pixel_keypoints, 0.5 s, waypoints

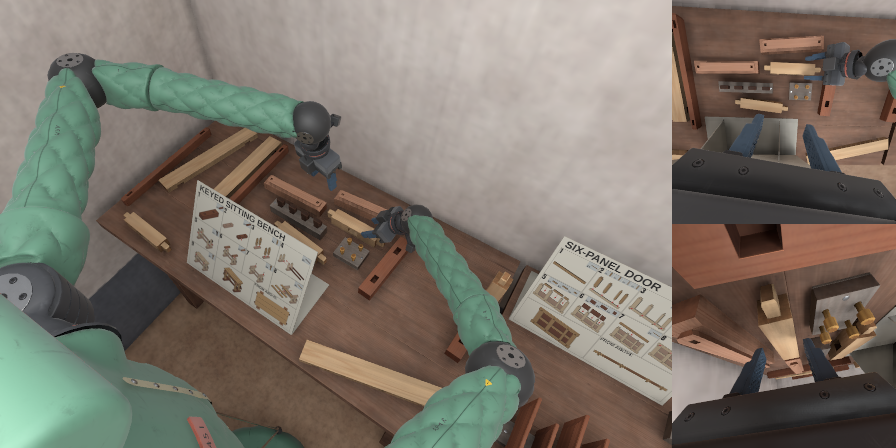R 110 11 1339, -55 10 83, -56 69 -45, 53. L -33 -117 1073, 10 46 88, 70 59 -39, 56. Base. Camera 1193, -1 -55 -83

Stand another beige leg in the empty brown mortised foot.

R552508535534501532522524533 L480388499 B500500500
